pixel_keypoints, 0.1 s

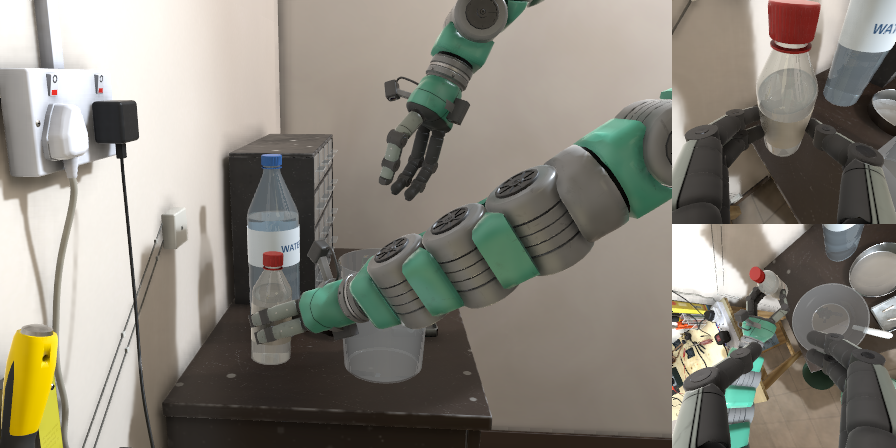R 84 -59 830, -44 90 2, 43 19 88, 49, tips 0 -34 146, 12 33 146, -12 33 146. L -78 135 832, -68 30 67, 68 -10 73, 43, tips 0 31 145, 12 -31 146, -12 -28 146. Camera 435, 0 -97 -23

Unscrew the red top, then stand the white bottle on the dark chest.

R588311460543429463568447466t500500500i500500500m500500500 L533612460482637459456646472t500473491i500521494m500520494
